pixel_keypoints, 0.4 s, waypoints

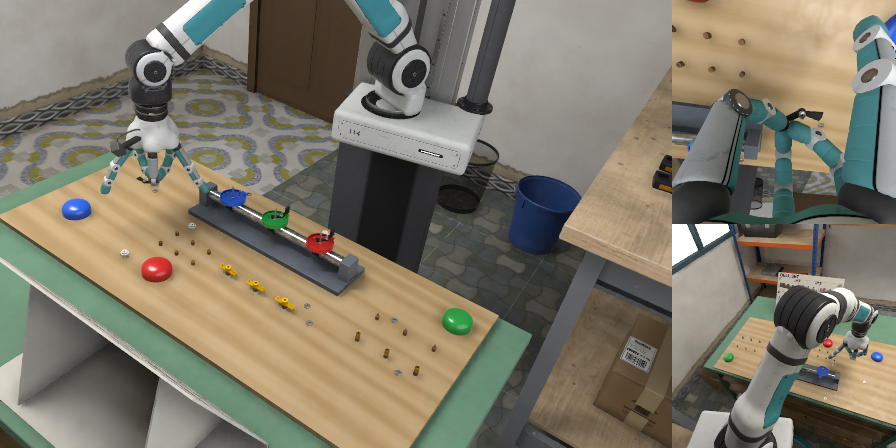R -369 -88 1241, -12 80 58, -20 -59 78, 3, tips 0 -9 133, 94 -31 143, 7 8 133, -6 7 134, -98 -31 142. Base. Camera 812, 12 -80 -58

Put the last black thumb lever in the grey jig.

R381346527383424530378419522t500503497i500500500m496497497r503497497l495498496 B500500500
